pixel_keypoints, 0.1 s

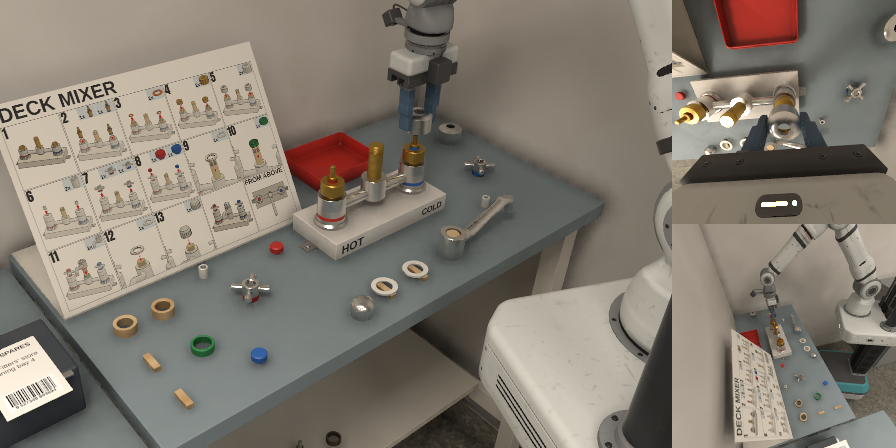R 134 -173 1258, -4 83 56, 76 -33 55, 45. Camera 725, 4 -82 -57

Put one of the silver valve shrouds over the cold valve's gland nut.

R588242502567352503592338501
